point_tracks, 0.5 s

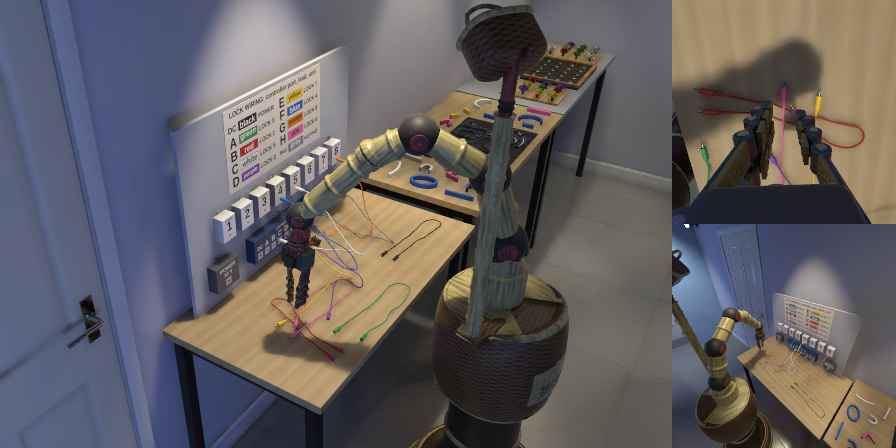R -122 224 2080, -7 88 46, -81 -32 49, 25. Base. Camera 1453, 1 -84 -54
0: (296.6, 263.1, 2.024)
1: (300.6, 299.8, 2.068)
2: (288.8, 294.2, 2.091)
base: (0.000, 0.000, 0.000)

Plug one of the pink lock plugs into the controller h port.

0: (293.2, 293.7, 2.067)
1: (296.0, 328.8, 2.112)
2: (286.6, 323.4, 2.133)
